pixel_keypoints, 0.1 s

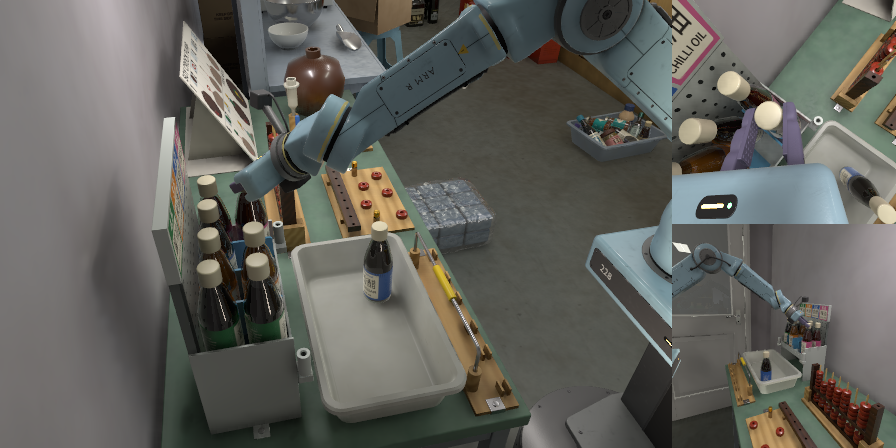R -128 -74 822, -68 21 70, 53 -53 67, 28. Base. Camera 726, -2 -79 -61

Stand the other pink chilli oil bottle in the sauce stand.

R465392501403442495429414507 B500500500
